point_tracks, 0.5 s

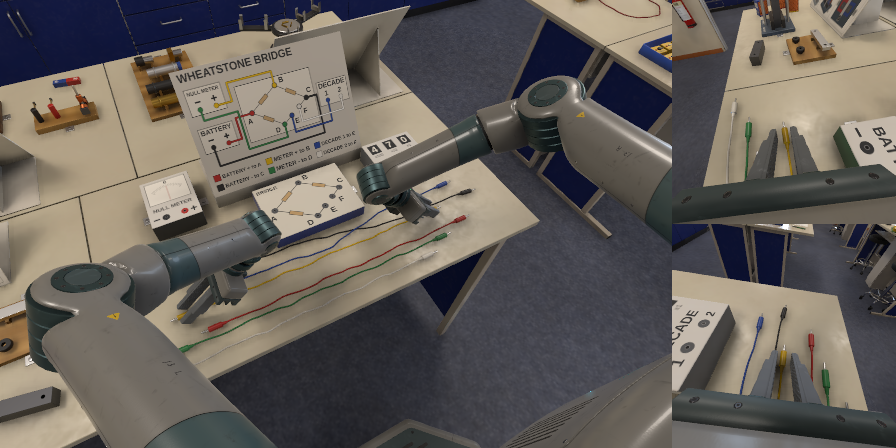R 241 -41 1032, 61 16 77, 46 73 -51, 24. L -317 186 850, -66 65 38, -42 -74 53, 24. Base. Camera 828, 3 -59 -81
0: (406.7, 197.3, 0.939)
1: (424.0, 201.3, 1.043)
2: (433.8, 213.2, 1.020)
10: (216.4, 276.8, 0.804)
11: (183.2, 301.9, 0.862)
12: (187.9, 319.6, 0.838)
base: (0.000, 0.000, 0.000)

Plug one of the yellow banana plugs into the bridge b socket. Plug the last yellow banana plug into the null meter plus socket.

0: (406.3, 198.4, 0.942)
1: (426.0, 205.4, 1.040)
2: (430.5, 210.9, 1.030)
10: (216.8, 278.1, 0.807)
11: (185.0, 307.7, 0.859)
12: (187.1, 315.7, 0.848)
